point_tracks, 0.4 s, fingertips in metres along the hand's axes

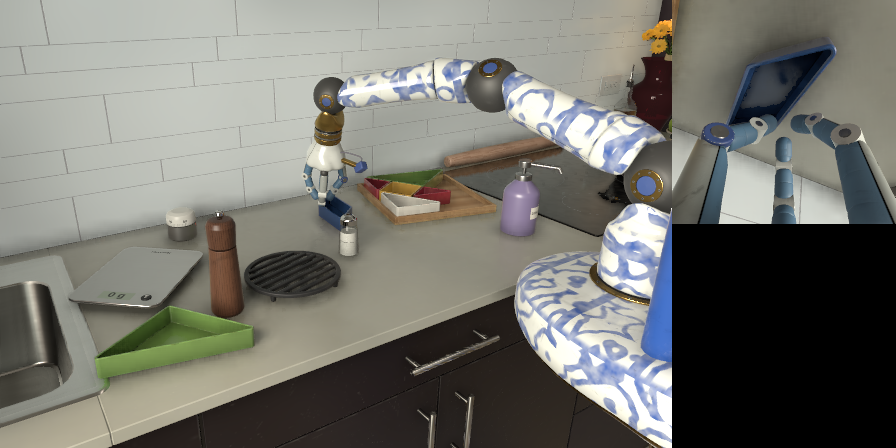R -31 -63 1317, -9 80 59, -89 21 -41, 18, tips 0 -17 146, 14 8 146, -15 8 146. Base. Camera 500, -1 -92 -38
0: (325.5, 150.4, 1.246)
1: (328.9, 194.2, 1.325)
2: (314.3, 197.4, 1.310)
3 thumb: (0.000, -0.017, 0.146)
4 index: (0.014, 0.008, 0.146)
5 middle: (-0.015, 0.008, 0.146)
base: (0.000, 0.000, 0.000)

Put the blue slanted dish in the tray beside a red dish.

0: (325.6, 159.6, 1.255)
1: (329.1, 202.6, 1.334)
2: (314.3, 205.9, 1.318)
4 index: (0.015, 0.008, 0.146)
5 middle: (-0.015, 0.009, 0.147)
